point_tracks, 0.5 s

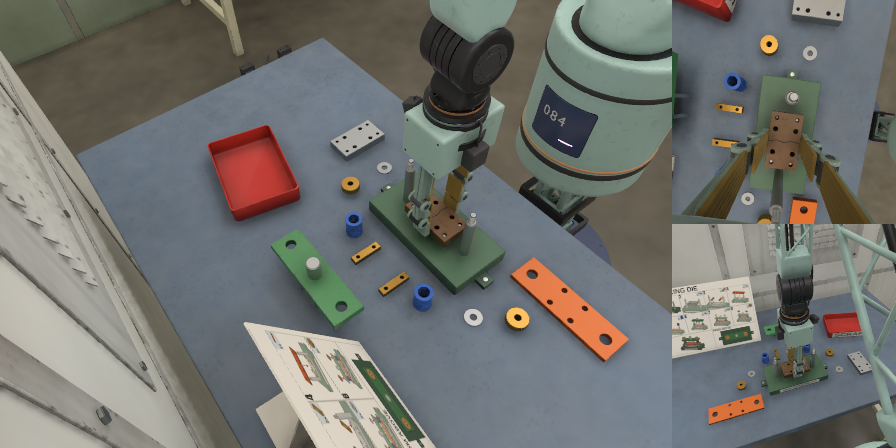R 179 -21 893, 6 58 81, 81 -50 30, 57. Base. Camera 790, -6 -58 -81
0: (444.0, 165.6, 0.796)
1: (419.6, 222.2, 0.882)
2: (452.2, 200.5, 0.905)
base: (0.000, 0.000, 0.000)

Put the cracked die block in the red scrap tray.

0: (427.8, 140.6, 0.718)
1: (405.4, 203.4, 0.805)
2: (435.5, 184.2, 0.825)
base: (0.000, 0.000, -0.001)
